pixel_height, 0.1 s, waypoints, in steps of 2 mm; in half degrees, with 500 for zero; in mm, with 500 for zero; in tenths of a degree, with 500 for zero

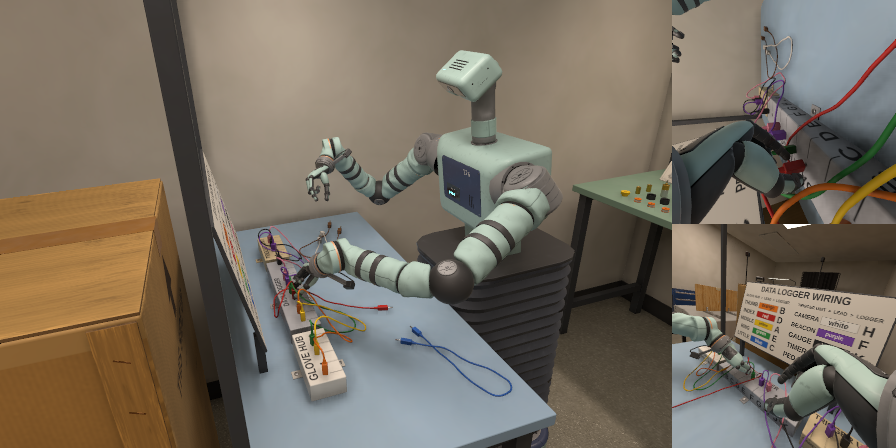R -70 476 1299, 19 77 -61, -82 -21 -53, 14, tips 12 21 105, 13 58 106, 5 37 62. L -141 644 1032, -63 76 -12, 21 1 -98, 12, tips 13 -22 105, 13 -57 105, 6 -36 61. Base. Camera 1535, -2 40 92, 100 5 0

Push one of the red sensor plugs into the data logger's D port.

R320197529501500500499t500500500i500500500m500500500 L295290446499502499499t500500500i500500500m500500500 B500499500
